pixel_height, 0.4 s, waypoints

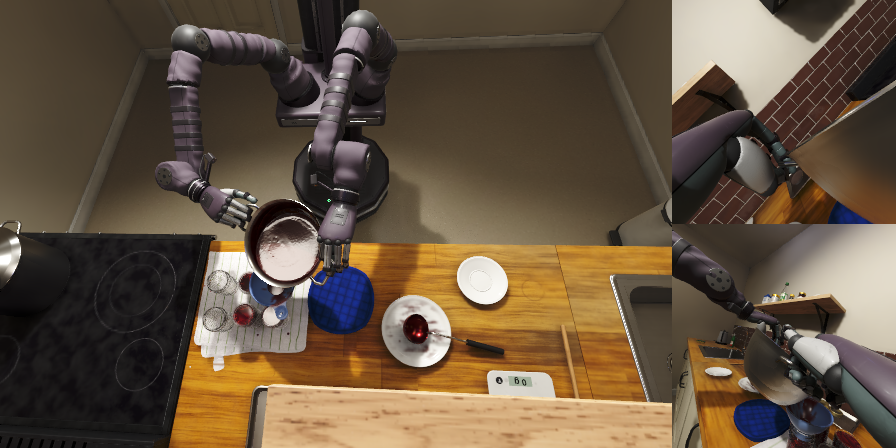R -265 769 361, 74 65 -18, 43 -66 -62, 0, tips 59 114 87, 21 43 84, 4 46 80, -11 41 83, -29 40 53. L -60 734 216, -4 85 -53, 32 51 80, 0, tips 10 -44 137, 19 -39 137, 3 -64 139, -13 -51 136, -27 -54 121. Camera 1003, -6 92 39, 100 7 0

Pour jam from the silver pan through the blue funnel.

R257214237510499505501t500500500i500499495m501499493r500499488l500500500 L330259282504501497500t509476489i500510494m501506498r500500500
